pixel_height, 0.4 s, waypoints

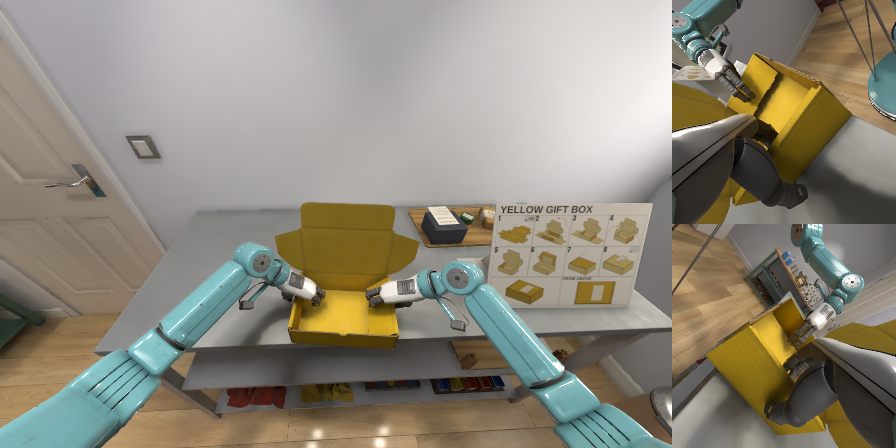R 134 554 331, -12 96 27, -99 -14 5, 43, tips 15 21 124, 21 80 125, 4 78 125. L -97 573 356, -11 96 25, -99 -13 6, 56, tips 15 -12 124, 21 -83 125, 4 -83 125. Base. Camera 602, 0 63 77, 100 0 0

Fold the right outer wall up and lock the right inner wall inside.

R384305030494508471490t500505500i500495500m500495500 L301299026515506482486t500494500i500508500m500508500 B500501500
